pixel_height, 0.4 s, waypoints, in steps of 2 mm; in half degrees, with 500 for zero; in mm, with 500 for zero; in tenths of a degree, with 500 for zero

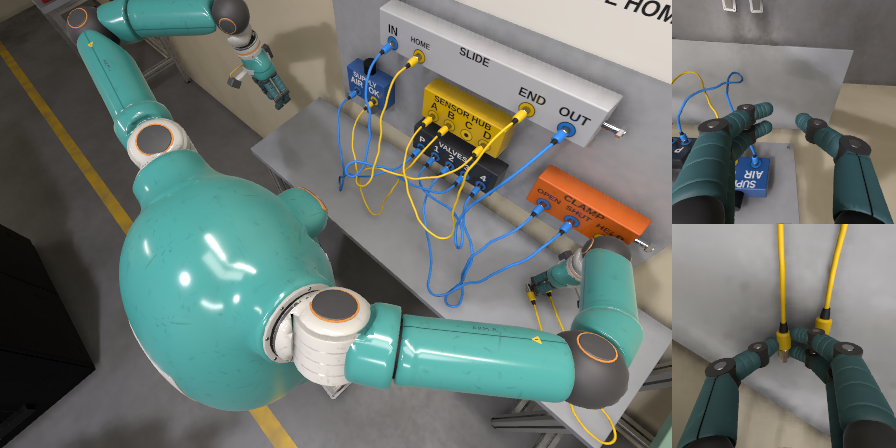R 402 897 299, -5 99 10, -99 -4 -14, 10, tips 0 -14 145, 12 14 146, -12 13 146. L -238 617 733, 10 99 9, -68 0 73, 25, tips 0 22 145, 12 -20 146, -12 -21 146. Base. Camera 1675, -11 86 49, 99 13 0

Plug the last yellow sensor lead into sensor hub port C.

R561301391500518500490t500515493i500489496m500487494 L274097529500500500501t500500500i500500500m500500500 B500500500
